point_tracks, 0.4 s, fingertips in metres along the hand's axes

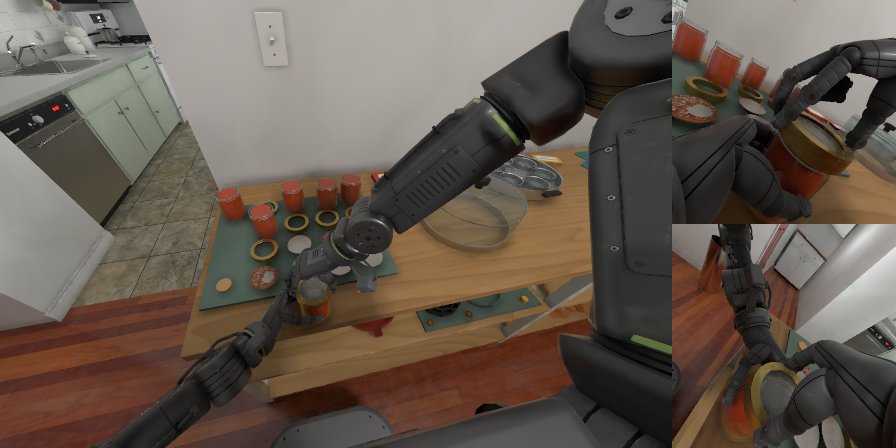R -46 133 457, -1 71 71, -100 -1 0, 70, tips 12 -2 105, 19 81 107, 6 80 105, -9 36 47, -18 35 43. L -48 171 496, 92 2 40, 28 68 -68, 63, tips 13 -3 104, 17 -78 105, 3 -79 106, -11 -78 103, -23 -76 91. Base. Head -11 45. Camera 1280, 0 -71 -71
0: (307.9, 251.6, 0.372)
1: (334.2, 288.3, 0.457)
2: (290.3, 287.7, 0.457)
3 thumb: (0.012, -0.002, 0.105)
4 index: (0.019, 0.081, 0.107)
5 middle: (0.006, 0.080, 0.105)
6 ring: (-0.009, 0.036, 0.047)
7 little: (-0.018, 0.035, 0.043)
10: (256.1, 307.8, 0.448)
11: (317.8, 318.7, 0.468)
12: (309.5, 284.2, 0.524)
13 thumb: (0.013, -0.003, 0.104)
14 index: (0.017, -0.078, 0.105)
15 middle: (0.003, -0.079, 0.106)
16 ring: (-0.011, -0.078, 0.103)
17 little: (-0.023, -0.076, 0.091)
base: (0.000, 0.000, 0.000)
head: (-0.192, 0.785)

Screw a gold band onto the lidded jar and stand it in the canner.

0: (307.5, 252.3, 0.372)
1: (330.6, 288.9, 0.457)
2: (294.4, 288.2, 0.458)
3 thumb: (0.014, 0.032, 0.104)
4 index: (0.017, 0.068, 0.109)
5 middle: (0.006, 0.059, 0.103)
6 ring: (-0.009, 0.035, 0.047)
10: (255.7, 307.9, 0.448)
11: (316.6, 315.1, 0.473)
12: (309.7, 286.8, 0.519)
13 thumb: (0.015, -0.037, 0.098)
14 index: (0.017, -0.060, 0.105)
15 middle: (0.003, -0.069, 0.104)
16 ring: (-0.010, -0.072, 0.102)
